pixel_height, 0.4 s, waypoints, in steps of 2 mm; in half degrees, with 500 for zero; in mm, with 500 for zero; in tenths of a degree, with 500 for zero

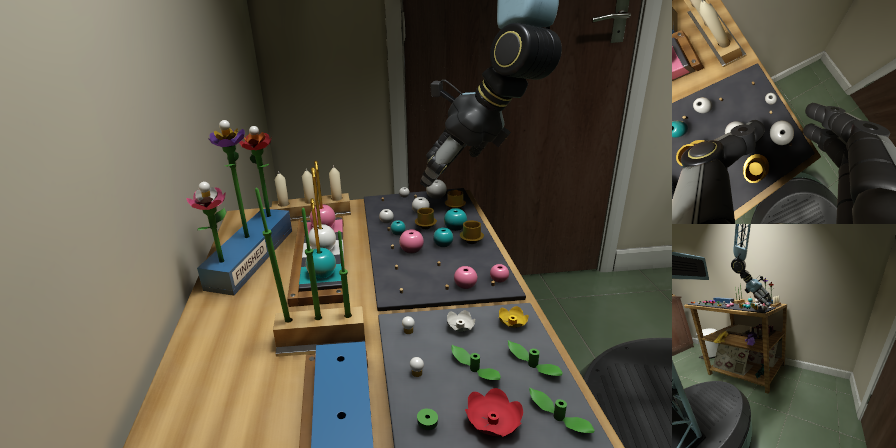R 170 380 945, -44 82 36, 56 -6 83, 53, tips 0 -39 176, 30 37 178, 0 37 178, -30 122 160. Base. Camera 1252, -4 46 89, 100 10 0

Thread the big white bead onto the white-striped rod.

R437173431500500500496t500503500i500497500m500497500r500503497
